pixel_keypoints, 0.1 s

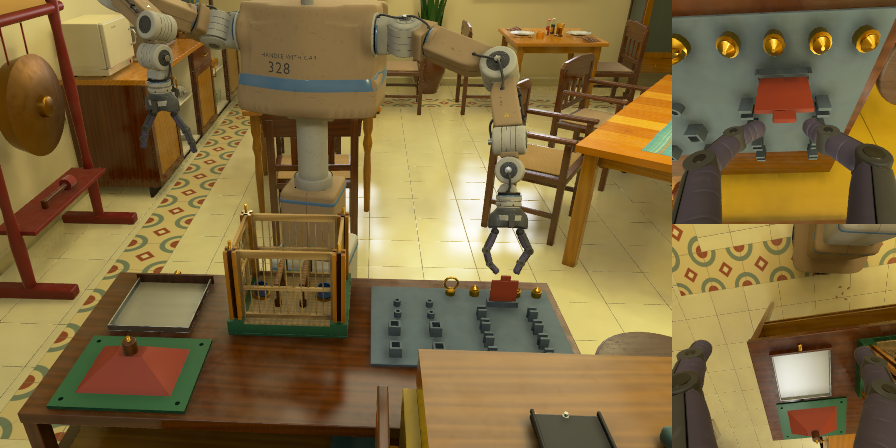R -452 -212 1534, 0 88 47, 97 11 -21, 126, tips 0 -74 146, 0 74 147. L 412 107 1375, -2 100 7, 100 2 -5, 33, tips 0 25 146, 0 -25 146. Base. Camera 854, -1 -88 -47

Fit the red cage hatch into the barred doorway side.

R326316500i500500500 L670500501679573501657573501t500500500i500500500 B500500500
